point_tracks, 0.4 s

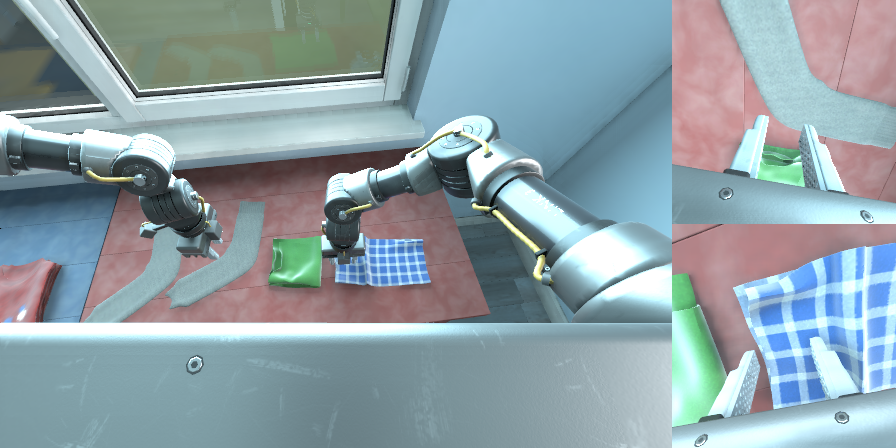R 20 103 796, 2 48 88, 100 -5 1, 50. L -301 59 683, 0 48 88, 0 -88 48, 32. Base. Head 0 61. Camera 1550, 0 -48 -88
0: (342.1, 241.0, 0.690)
1: (329.9, 259.1, 0.795)
2: (354.1, 257.9, 0.796)
10: (192.0, 223.9, 0.577)
11: (216.2, 237.5, 0.695)
12: (211.8, 256.6, 0.670)
base: (0.000, 0.000, 0.000)
head: (0.001, 1.071)

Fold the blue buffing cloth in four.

0: (342.2, 243.4, 0.701)
1: (331.9, 260.6, 0.807)
2: (352.4, 259.5, 0.807)
10: (192.2, 223.9, 0.577)
11: (216.4, 237.5, 0.695)
12: (212.0, 256.6, 0.670)
head: (-0.001, 1.071)
